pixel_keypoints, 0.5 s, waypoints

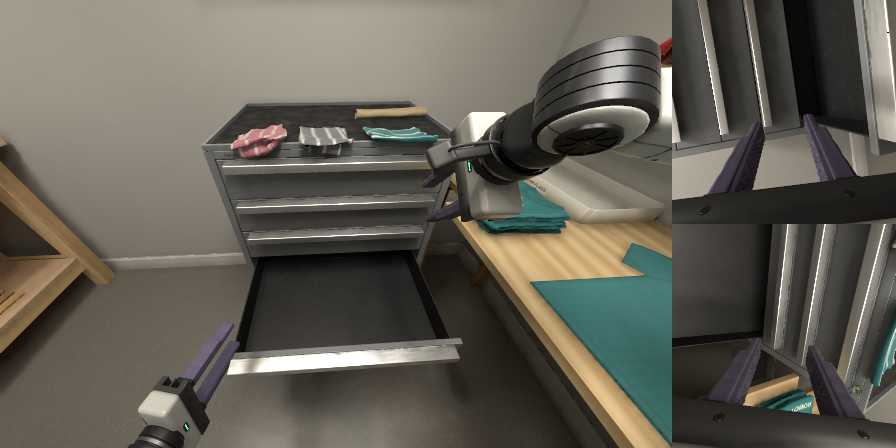R 181 -45 423, -4 18 98, -2 -98 18, 56. L -232 248 486, 16 -44 88, 1 90 44, 50. Base. Head -3 40. Camera 1177, 0 -77 -64

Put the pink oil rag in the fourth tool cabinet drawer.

R625421595587458597587405546 L368628511404582512397541504
